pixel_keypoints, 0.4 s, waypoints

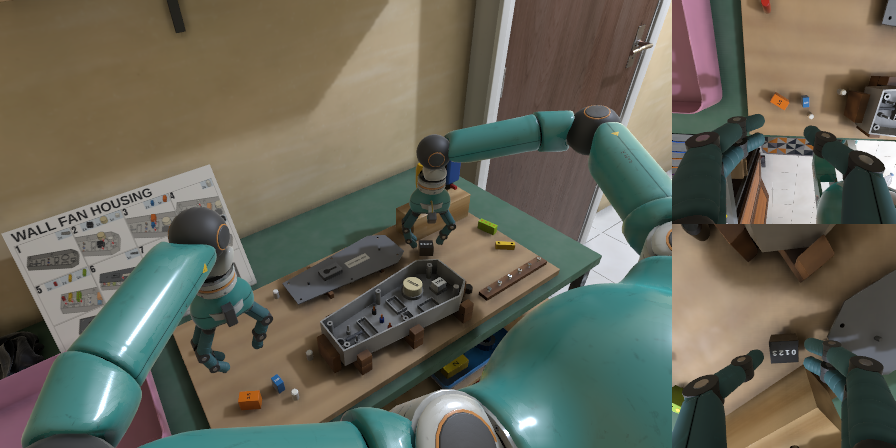R 218 37 1043, 6 79 60, -100 1 9, 44, tips 0 -31 146, 12 30 147, -12 30 147. L -154 200 687, 8 79 60, 85 -37 38, 43, tips 0 31 146, 12 -29 146, -12 -29 146. Base. Camera 736, -7 -79 -60

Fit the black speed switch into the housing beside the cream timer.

R592465507600526507577526506t500500500i500500500m500500500 L385608500422671501383702499t500500500i500500500m500500500 B500500500
